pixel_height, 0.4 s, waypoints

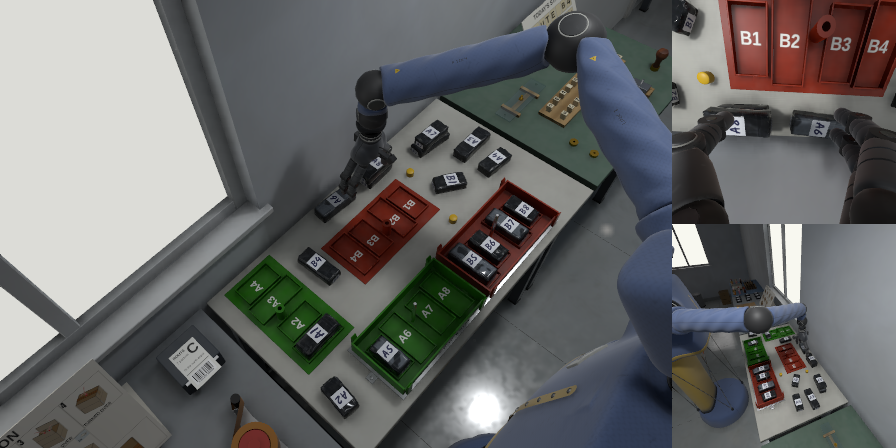R 16 1282 975, -5 100 4, -69 -1 -72, 132, tips 0 -79 177, 15 76 178, -15 77 179. Base. Camera 1402, -5 84 54, 100 6 0

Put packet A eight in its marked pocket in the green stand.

R375152108501500500500t500500500i500500500m500500500 B500500500
